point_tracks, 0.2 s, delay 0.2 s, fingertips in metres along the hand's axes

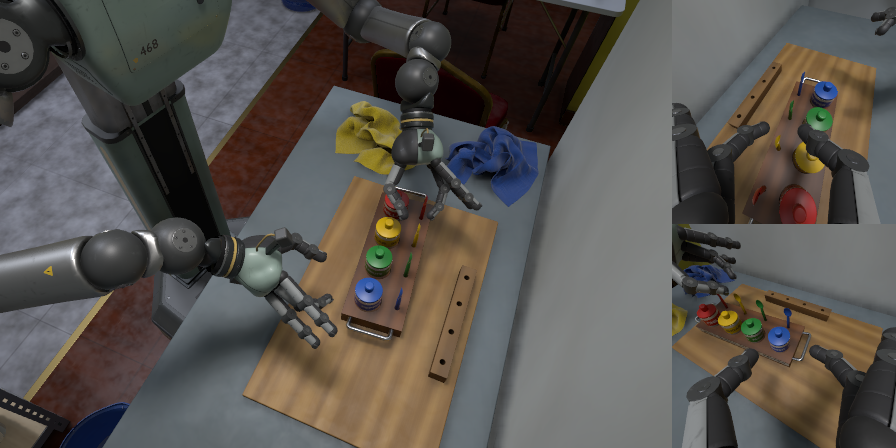R -25 85 748, 81 24 53, 14 81 -57, 59, tips 0 -39 145, 23 103 129, 0 38 147, -23 102 129. L 149 -24 851, 2 100 6, -100 1 4, 32, tips 0 25 145, 23 -101 130, 0 -24 147, -23 -102 130. Base. Camera 1664, 1 -56 -83
0: (251.9, 261.4, 0.685)
1: (316.7, 254.9, 0.771)
2: (322.5, 297.9, 0.726)
3 thumb: (0.000, -0.039, 0.145)
4 index: (0.023, 0.103, 0.129)
5 middle: (0.000, 0.038, 0.147)
6 ring: (-0.023, 0.102, 0.129)
10: (416.1, 143.9, 0.843)
11: (402.2, 210.1, 0.852)
12: (430.7, 209.7, 0.850)
13 thumb: (0.000, 0.025, 0.145)
14 index: (0.023, -0.101, 0.130)
15 middle: (0.000, -0.024, 0.147)
16 ring: (-0.023, -0.102, 0.130)
base: (0.000, 0.000, 0.000)

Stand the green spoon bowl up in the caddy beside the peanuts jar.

0: (252.0, 261.1, 0.685)
1: (316.8, 254.6, 0.771)
2: (322.6, 297.8, 0.726)
3 thumb: (0.000, -0.040, 0.145)
5 middle: (0.000, 0.037, 0.147)
10: (408.0, 112.8, 0.873)
11: (405.0, 178.7, 0.875)
12: (436.8, 172.0, 0.882)
13 thumb: (0.000, 0.033, 0.145)
14 index: (0.023, -0.104, 0.128)
15 middle: (0.000, -0.030, 0.147)
base: (0.000, 0.000, -0.001)
